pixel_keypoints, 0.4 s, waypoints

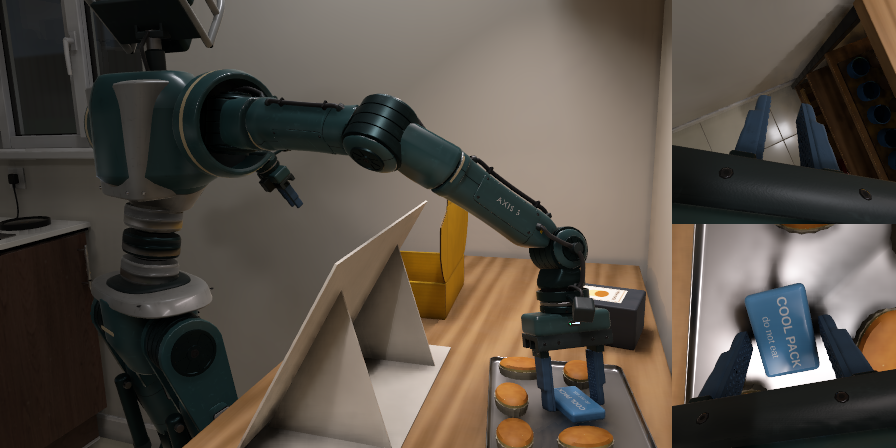R 330 243 827, 8 100 -5, -98 7 -16, 62. L -115 -61 1670, 52 72 46, 54 14 -83, 26. Base. Camera 431, -4 -98 -20

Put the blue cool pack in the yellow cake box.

R724628499760753498708762499 L435418499463467499456465499 B500500500
